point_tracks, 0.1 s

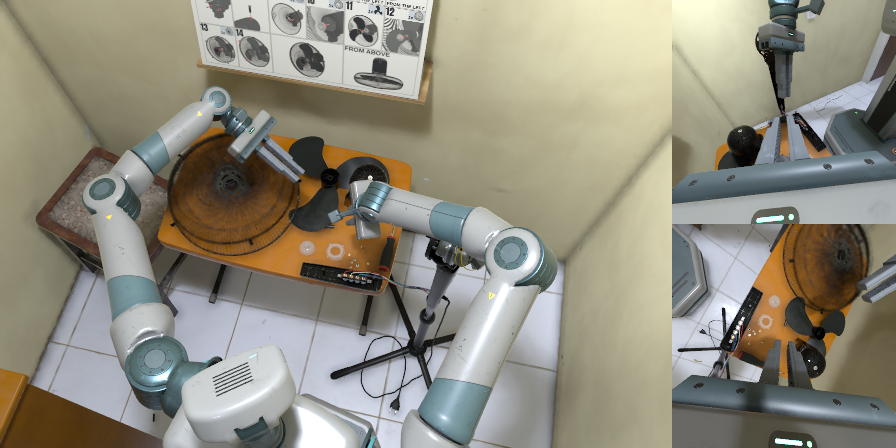R 37 -15 1525, -21 12 97, -14 -99 9, 12. L -99 -124 1525, 74 64 19, -56 75 -35, 12. Base. Camera 2259, -3 -44 -90
0: (361.7, 210.2, 1.408)
1: (350.7, 223.1, 1.523)
2: (348.8, 210.5, 1.526)
10: (258.3, 141.1, 1.502)
11: (291.5, 177.9, 1.519)
12: (299.1, 168.5, 1.530)
base: (0.000, 0.000, 0.000)

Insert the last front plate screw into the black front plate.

0: (358.0, 212.8, 1.461)
1: (352.4, 232.1, 1.572)
2: (355.0, 220.5, 1.581)
10: (257.6, 140.4, 1.501)
11: (291.1, 177.1, 1.517)
12: (298.7, 167.6, 1.528)
base: (0.000, 0.000, 0.001)
